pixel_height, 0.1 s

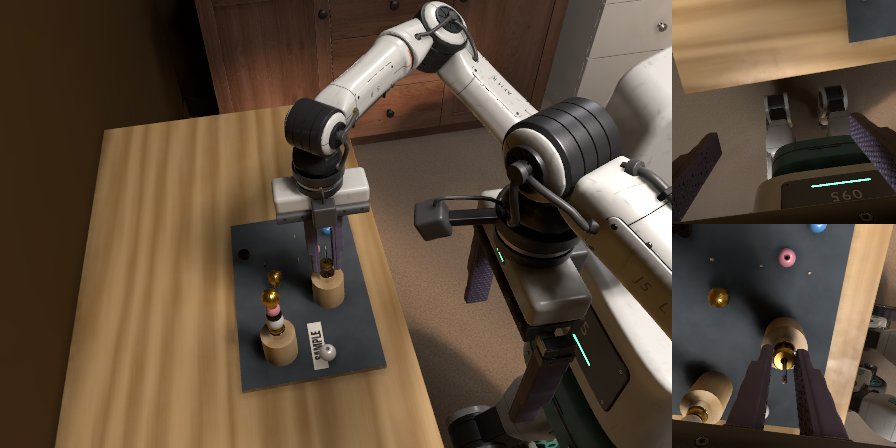R -42 706 582, 0 100 0, 99 0 16, 21. L 146 528 316, 0 100 0, -16 0 99, 128. Base. Camera 807, -3 73 68, 100 4 0

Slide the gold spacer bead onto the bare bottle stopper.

R325265087500500500488 L498346279
